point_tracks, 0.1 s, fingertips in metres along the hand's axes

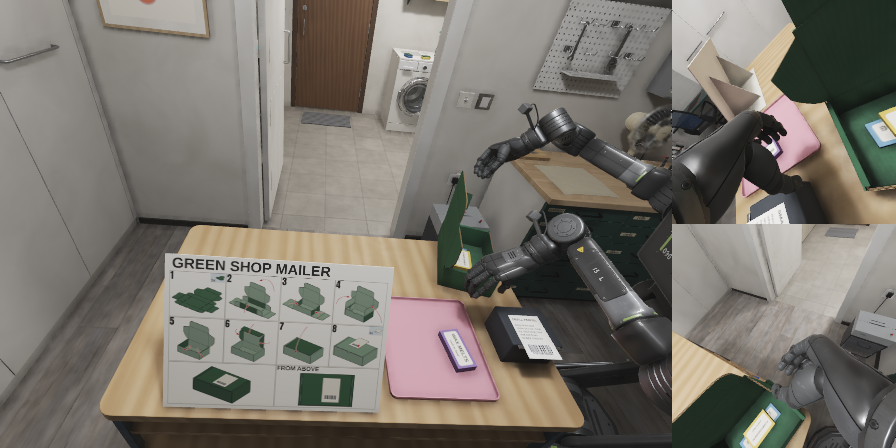R 450 -160 1029, -61 78 12, -23 -32 92, 22, tips 15 29 125, 21 65 125, 4 65 125, -13 66 122, -28 68 110. L 373 158 834, -11 80 59, 99 10 5, 66, tips 15 -6 124, 21 -87 125, 4 -87 125, -12 -88 122, -28 -90 109. Base. Camera 1564, 10 -79 -61
0: (507.7, 139.4, 1.015)
1: (485.8, 172.2, 1.010)
2: (477.2, 169.9, 1.048)
3 thumb: (0.015, 0.029, 0.125)
4 index: (0.021, 0.065, 0.125)
5 middle: (0.004, 0.065, 0.125)
6 ring: (-0.013, 0.066, 0.122)
7 little: (-0.028, 0.068, 0.110)
10: (504.0, 249.9, 0.764)
11: (501.2, 287.8, 0.837)
12: (467.6, 284.7, 0.832)
13 thumb: (0.015, -0.006, 0.124)
14 index: (0.021, -0.087, 0.125)
15 middle: (0.004, -0.087, 0.125)
16 ring: (-0.012, -0.088, 0.122)
17 little: (-0.028, -0.090, 0.109)
base: (0.000, 0.000, 0.000)

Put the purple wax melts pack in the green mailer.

0: (507.6, 139.4, 1.015)
1: (485.7, 172.2, 1.010)
2: (477.1, 169.9, 1.048)
10: (498.4, 267.3, 0.729)
11: (495.4, 303.2, 0.806)
12: (461.3, 302.8, 0.796)
13 thumb: (0.015, -0.005, 0.124)
16 ring: (-0.012, -0.089, 0.122)
17 little: (-0.027, -0.090, 0.109)
